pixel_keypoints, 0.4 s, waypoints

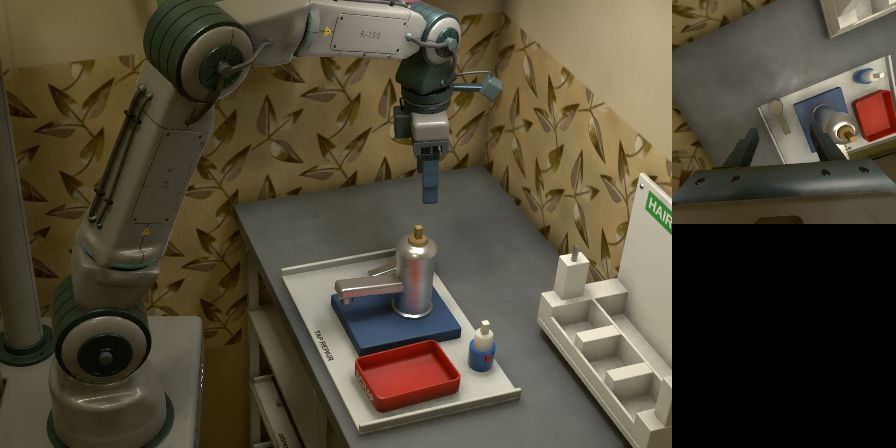R 128 -63 1576, 5 82 57, 4 56 -82, 70. Camera 1853, 3 -83 -56

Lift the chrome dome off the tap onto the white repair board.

R590347449587438452581492450
